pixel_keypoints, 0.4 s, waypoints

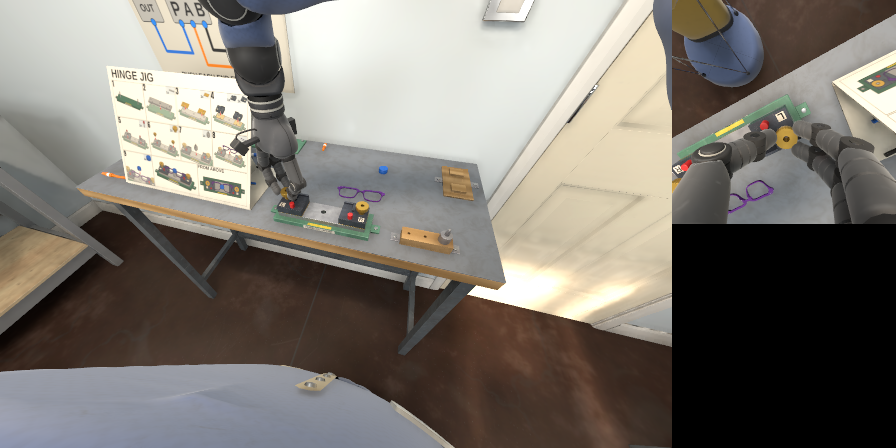R -119 -85 538, 2 66 75, -68 -54 49, 19, tips 0 -21 176, 15 20 178, -15 21 178. Base. Camera 425, 0 -66 -75

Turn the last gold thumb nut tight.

R439376497452450503447441492t500511496i500494498m500491497 B500500500
